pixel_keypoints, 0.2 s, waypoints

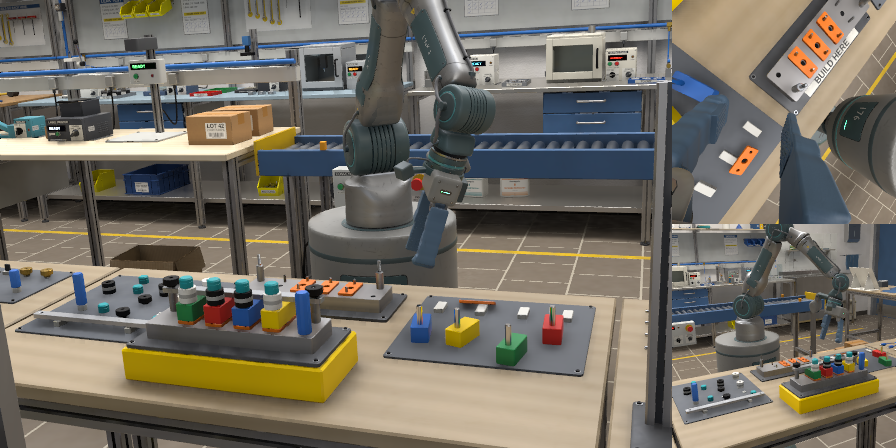R 139 37 1374, -27 89 37, -4 -39 92, 65. Base. Camera 496, -6 -97 -25

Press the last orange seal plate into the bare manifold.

R616434509605546499581518495 B500500500
